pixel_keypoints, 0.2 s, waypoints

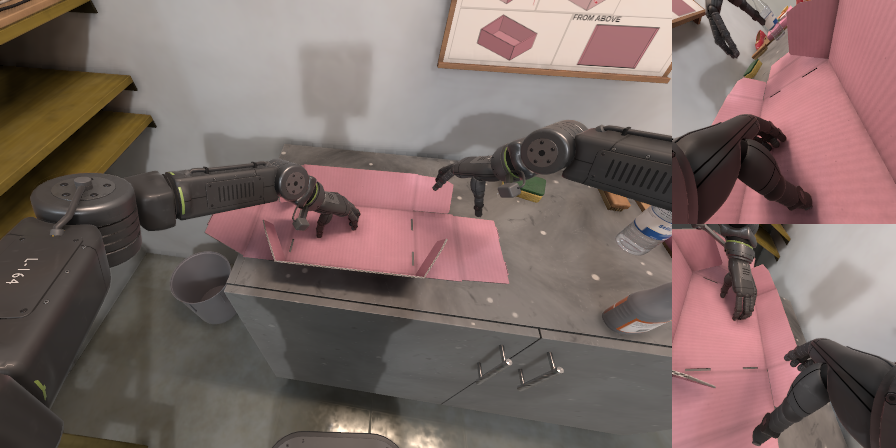R 247 -52 630, -1 63 77, -65 -59 48, 81, tips 12 -11 103, 18 89 104, 3 89 105, -10 90 102, -24 88 86. L 2 13 721, 0 62 78, -95 24 -19, 69, tips 13 3 105, 18 -79 105, 4 -79 104, -11 -82 102, -24 -82 89. Base. Head 2 51. Camera 1382, 0 -63 -78

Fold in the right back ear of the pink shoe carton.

R649356579647447569610409567t500500500i500499500m500500500r500500500l501500500 L500462522484520519514509517t500494500i499502500m500501501r500500500l500500500 B500500500 E500500
